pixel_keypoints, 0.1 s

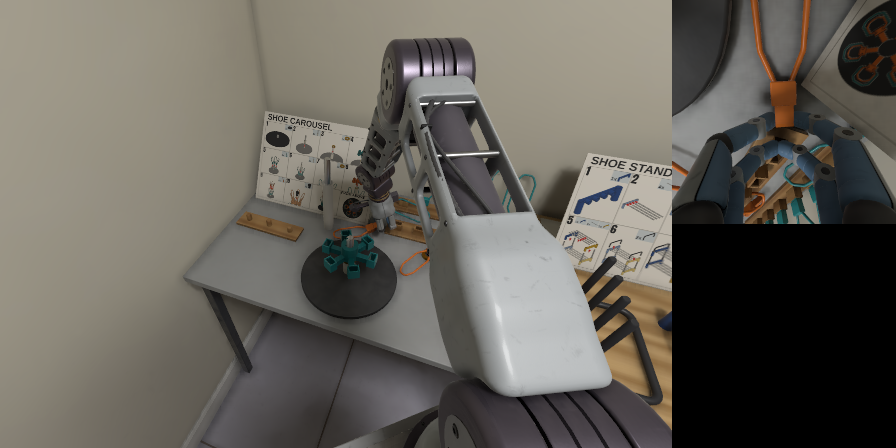R 153 -4 1018, 21 52 83, -21 -80 56, 14, tips 18 -14 146, 18 16 145, -18 -2 143, -18 -12 144. Base. Head -19 44. Camera 698, 0 -72 -69

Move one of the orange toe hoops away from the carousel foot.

R543460489548497493546489486t500521490i500471485m500477484r500526486 B500500500
